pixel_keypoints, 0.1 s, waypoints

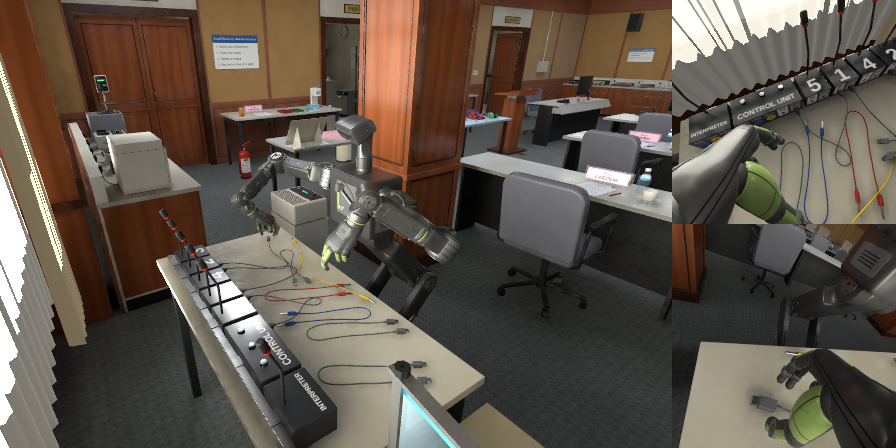R -329 43 1885, 0 83 56, 100 -1 1, 45, tips 15 17 125, 24 77 126, 6 77 125, -10 41 66, -21 39 60. L 12 93 1185, 7 61 79, 76 -54 35, 96, tips 15 12 123, 23 -106 124, 6 -106 125, -10 -40 66, -21 -39 60. Base. Camera 1642, 0 -91 -40

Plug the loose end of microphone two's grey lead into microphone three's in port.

R429484502427515503437515502t500505500i500494500m500495500r500500499l500500500 L500509500517528500488560500t500500500i499500500m500500500r500500500l500500500 B500500500
